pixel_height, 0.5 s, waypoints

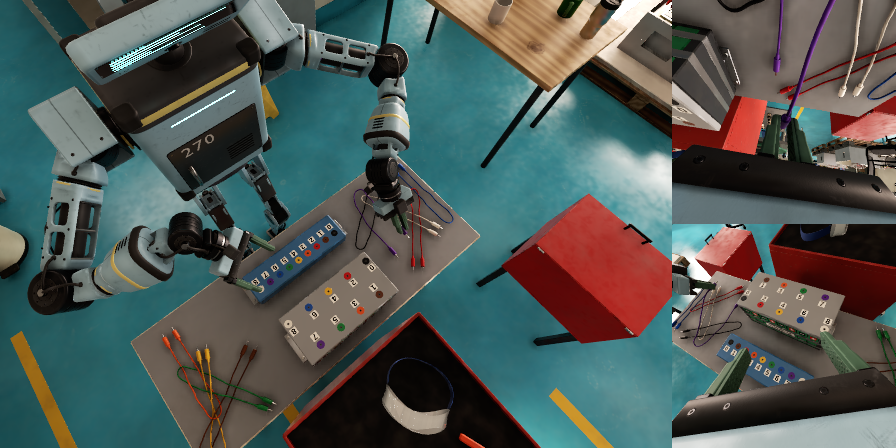R -169 867 245, 69 71 -17, -23 -1 -97, 97. L 220 1012 414, 38 78 -50, 81 -1 59, 11. Base. Camera 1149, 1 92 39, 100 -2 0

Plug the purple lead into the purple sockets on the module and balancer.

R293243272499495499487 L398212221527565510489 B500500500
